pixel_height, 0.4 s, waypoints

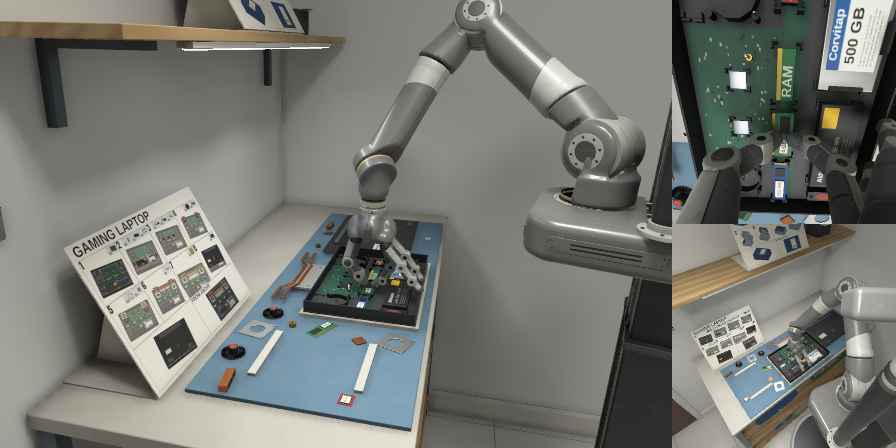R 93 544 1195, 0 100 0, 97 0 -23, 3, tips 0 -14 175, 30 119 162, 0 12 177, -30 120 161. Base. Camera 593, 1 32 95, 100 -2 0

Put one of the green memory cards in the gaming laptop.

R369278053500500501497t500502500i500505496m500495499r500502498 B500500500
